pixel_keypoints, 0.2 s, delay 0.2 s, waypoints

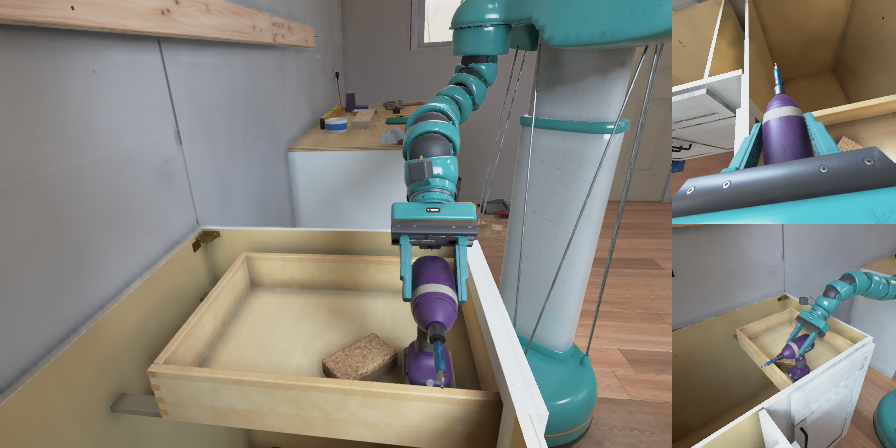R 125 88 485, -8 90 -43, -99 -1 17, 56. Camera 470, -5 -92 -40

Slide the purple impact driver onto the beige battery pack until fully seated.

R594471500623595501571593497
